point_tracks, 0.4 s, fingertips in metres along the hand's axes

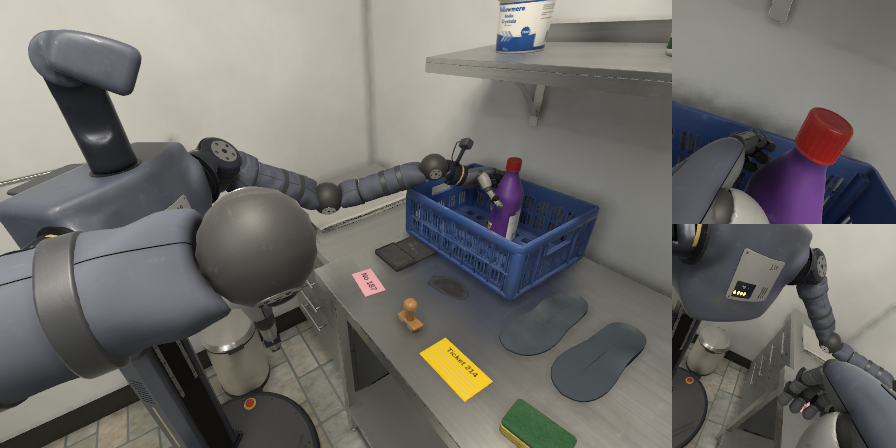R -81 111 407, 6 79 61, -28 -57 77, 56, tips 15 11 124, 21 82 125, 4 83 125, -12 83 121, -27 85 109. L 473 -78 923, 69 68 -23, -66 47 -59, 96, tips 17 22 118, 21 -120 114, 4 -115 117, -13 -113 116, -29 -108 100. Camera 641, -10 -85 -52
0: (246.2, 239.3, 0.334)
1: (272.3, 341.6, 0.378)
2: (264.1, 292.0, 0.436)
3 thumb: (0.015, 0.011, 0.124)
4 index: (0.021, 0.082, 0.125)
5 middle: (0.004, 0.083, 0.125)
6 ring: (-0.012, 0.083, 0.121)
7 little: (-0.027, 0.085, 0.109)
10: (473.6, 166.0, 0.950)
11: (500.4, 203.6, 0.889)
12: (515.4, 185.7, 0.958)
13 thumb: (0.017, 0.022, 0.118)
14 index: (0.021, -0.120, 0.114)
15 middle: (0.004, -0.115, 0.117)
16 ring: (-0.013, -0.113, 0.116)
17 little: (-0.029, -0.108, 0.100)

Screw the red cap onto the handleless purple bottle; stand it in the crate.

0: (247.2, 239.3, 0.334)
1: (273.1, 341.6, 0.378)
2: (264.8, 291.9, 0.437)
5 middle: (0.004, 0.082, 0.125)
10: (473.7, 166.9, 0.952)
11: (500.2, 204.7, 0.891)
12: (515.2, 186.9, 0.960)
13 thumb: (0.015, 0.036, 0.107)
14 index: (0.021, -0.129, 0.108)
15 middle: (0.004, -0.130, 0.109)
16 ring: (-0.013, -0.129, 0.106)
17 little: (-0.031, -0.124, 0.085)
